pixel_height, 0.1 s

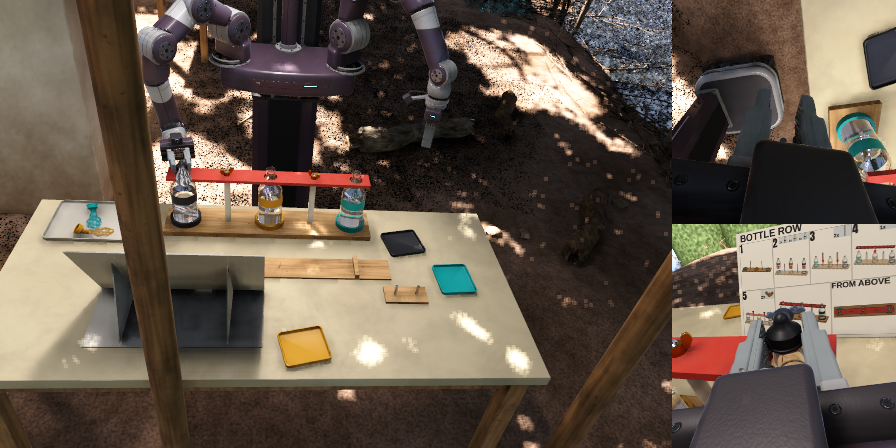R -352 865 1293, 32 -3 -95, -95 0 -32, 31. L 369 822 1483, 0 100 -1, -27 -1 -96, 24. Base. Camera 1071, 6 62 78, 100 -10 0

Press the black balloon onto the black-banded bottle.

R180165205501500500490 L426140249500500500500 B500500500
